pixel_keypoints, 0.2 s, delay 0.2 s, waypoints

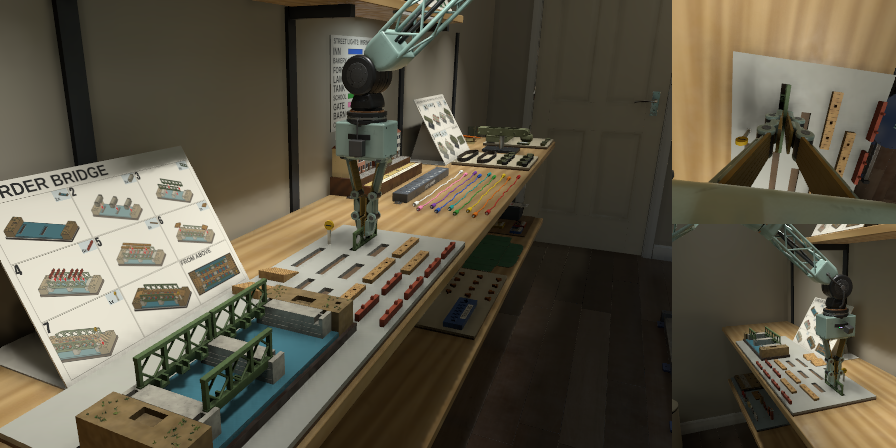R 69 3 1285, 1 96 29, 89 13 -43, 5. Camera 430, 0 -96 -29

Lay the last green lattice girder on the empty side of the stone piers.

R529412495525487494532488497
